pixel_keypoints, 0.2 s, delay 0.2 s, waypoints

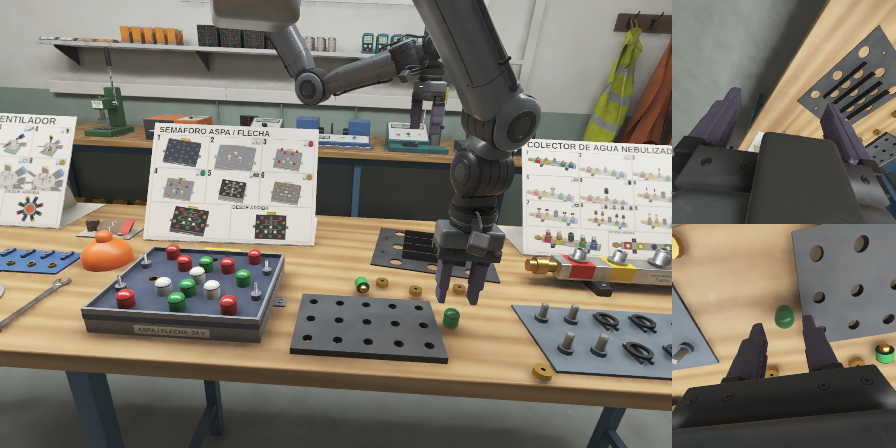R 201 116 606, -5 92 38, -100 -6 3, 41. L 249 -273 1029, -4 92 38, 30 37 -88, 94. Base. Camera 399, 4 -92 -38

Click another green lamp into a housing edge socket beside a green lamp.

R628535523633631522597628522 L592287500 B500500500
